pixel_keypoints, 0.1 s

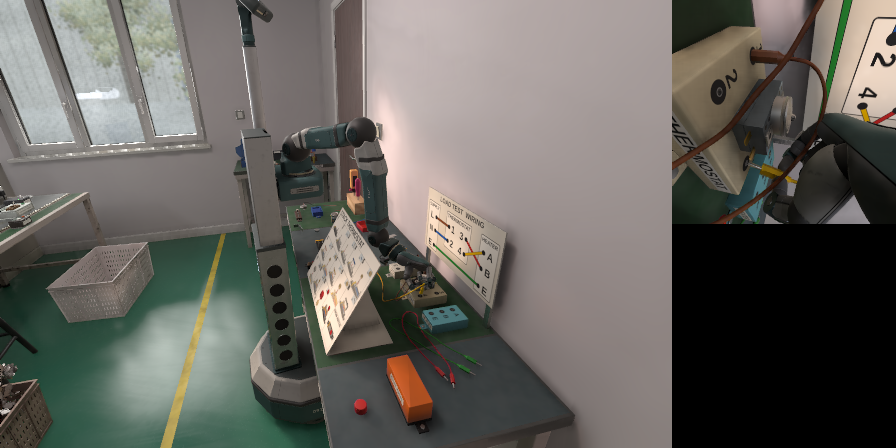R 283 216 1027, 10 88 -47, 99 -15 -7, 1, tips 18 33 106, 20 54 108, 7 45 62. Base. Camera 1491, -4 -91 -40

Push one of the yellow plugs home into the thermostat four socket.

R578548501584600500588598501t499501499i501495497m500500500
